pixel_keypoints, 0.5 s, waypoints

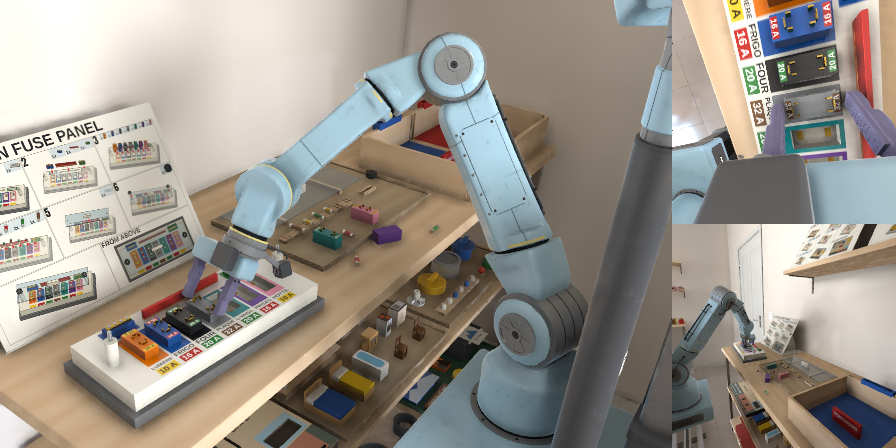R -179 125 1034, -40 92 0, -77 -34 54, 61. Base. Camera 677, 5 -88 -47

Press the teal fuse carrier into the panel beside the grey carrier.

R434443501411558523395536514 B500500500
